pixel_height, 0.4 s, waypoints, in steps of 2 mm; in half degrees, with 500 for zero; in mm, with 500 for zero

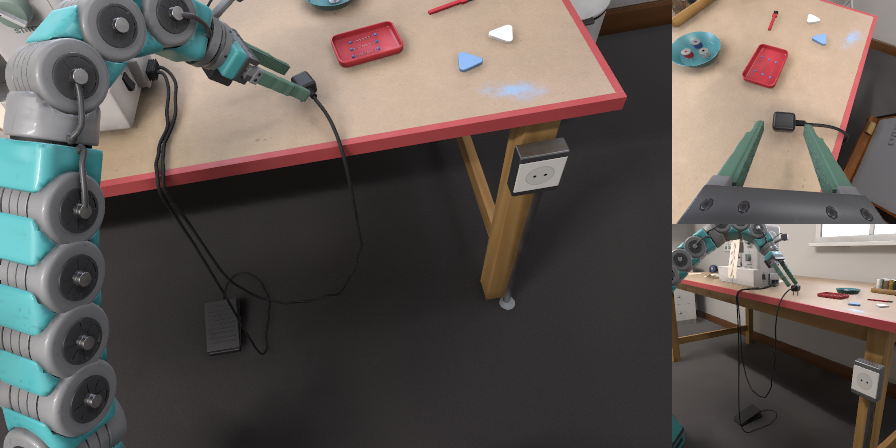R -136 567 650, 55 77 32, 49 2 -87, 58. Camera 1379, -10 82 56, 99 12 0

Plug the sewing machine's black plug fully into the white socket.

R292081403
